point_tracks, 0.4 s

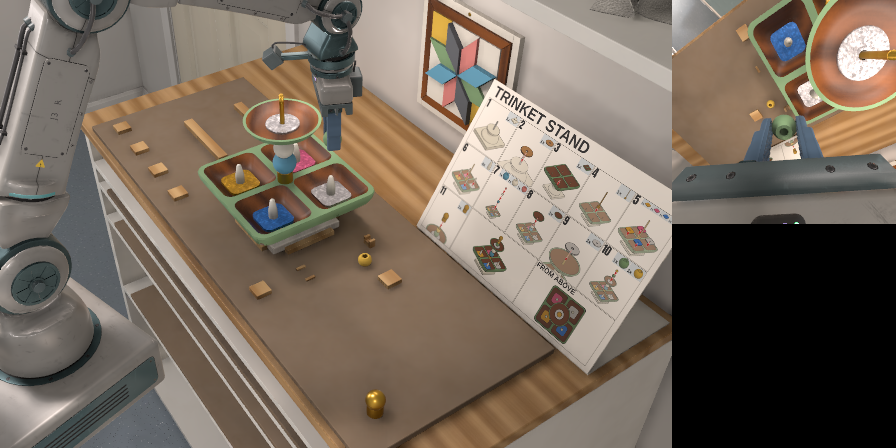R -6 -139 1301, 0 76 65, -15 -64 75, 28. Base. Camera 995, 0 -76 -65
0: (330.5, 68.2, 1.222)
1: (333.3, 143.7, 1.283)
2: (328.7, 126.7, 1.319)
base: (0.000, 0.000, 0.000)

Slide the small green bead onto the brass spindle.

0: (290.5, 18.2, 1.231)
1: (294.6, 93.9, 1.295)
2: (291.8, 81.5, 1.323)
